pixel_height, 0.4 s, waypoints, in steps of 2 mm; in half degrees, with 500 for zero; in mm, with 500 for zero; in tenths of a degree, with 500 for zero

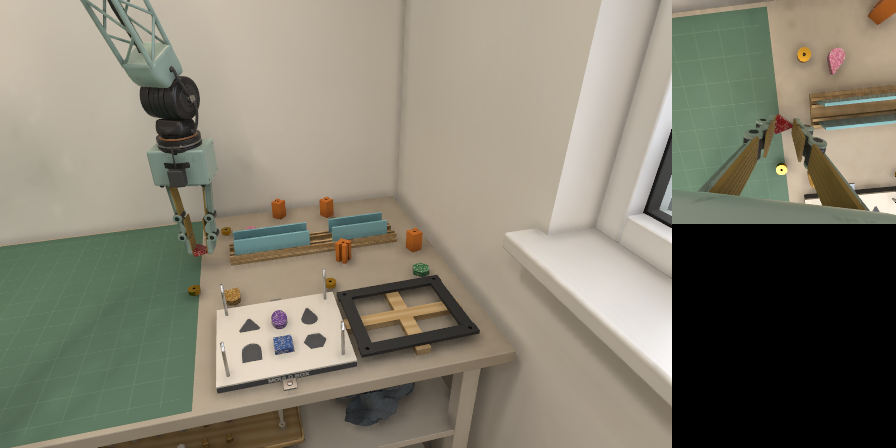R -334 543 907, 0 100 1, 100 0 -2, 33. Base. Camera 1404, -1 48 87, 100 3 0

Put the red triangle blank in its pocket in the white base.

R217251457500517500467 B500500500
